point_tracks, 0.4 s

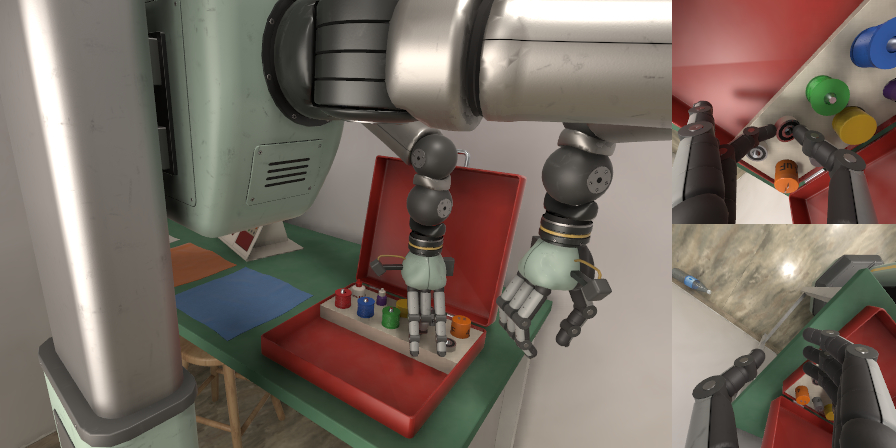R 294 159 593, -2 95 31, -99 1 -10, 44, tips 0 -31 145, 23 30 146, 0 30 147, -23 30 146. L 155 186 787, -2 95 31, -1 -31 95, 17, tips 0 19 144, 23 -85 143, 0 -16 143, -23 -85 143. Base. Camera 481, 2 -95 -31
0: (558.1, 257.1, 0.556)
1: (563.2, 334.4, 0.597)
2: (520.9, 336.1, 0.590)
3: (0.000, -0.031, 0.145)
4: (0.023, 0.030, 0.146)
5: (0.000, 0.030, 0.147)
6: (-0.023, 0.030, 0.146)
10: (422.7, 263.2, 0.750)
11: (415.3, 316.8, 0.805)
12: (419.2, 327.3, 0.769)
13: (0.000, 0.019, 0.144)
14: (0.023, -0.085, 0.143)
15: (0.000, -0.016, 0.143)
16: (-0.023, -0.085, 0.143)
base: (0.000, 0.000, 0.000)

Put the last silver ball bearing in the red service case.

0: (558.1, 257.2, 0.556)
1: (563.2, 334.5, 0.597)
2: (520.9, 336.2, 0.590)
4: (0.023, 0.030, 0.147)
6: (-0.023, 0.030, 0.147)
10: (422.9, 256.7, 0.747)
11: (414.1, 307.5, 0.814)
12: (420.7, 324.8, 0.755)
13: (0.000, 0.030, 0.145)
14: (0.023, -0.095, 0.136)
15: (0.000, -0.030, 0.146)
16: (-0.023, -0.095, 0.136)
